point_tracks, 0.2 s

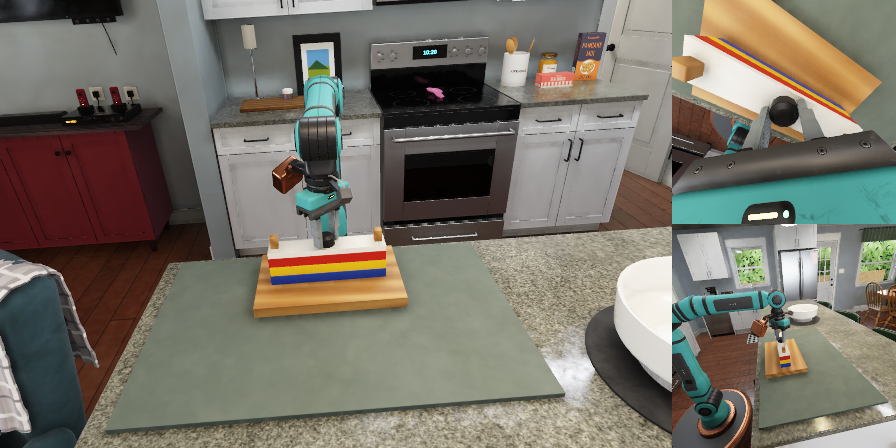R -22 31 939, 5 87 48, -70 37 -60, 36. Base. Camera 610, -5 -88 -48
0: (321.4, 186.6, 0.881)
1: (334.2, 232.1, 0.956)
2: (315.6, 242.3, 0.922)
base: (0.000, 0.000, 0.000)

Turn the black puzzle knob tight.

0: (321.5, 186.7, 0.881)
1: (337.8, 230.4, 0.962)
2: (311.9, 244.3, 0.916)
